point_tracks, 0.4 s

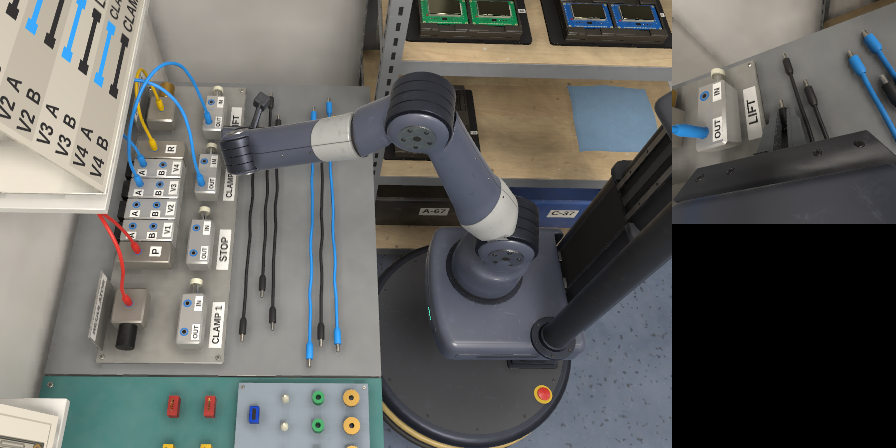R -167 -192 1299, -2 -30 95, 100 4 3, 11. Base. Camera 1073, 4 -48 -88
0: (248.6, 141.2, 1.184)
1: (247.8, 131.1, 1.298)
2: (262.7, 131.7, 1.299)
base: (0.000, 0.000, 0.000)

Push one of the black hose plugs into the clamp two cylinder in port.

0: (237.0, 118.9, 1.152)
1: (246.0, 125.9, 1.272)
2: (255.5, 128.0, 1.271)
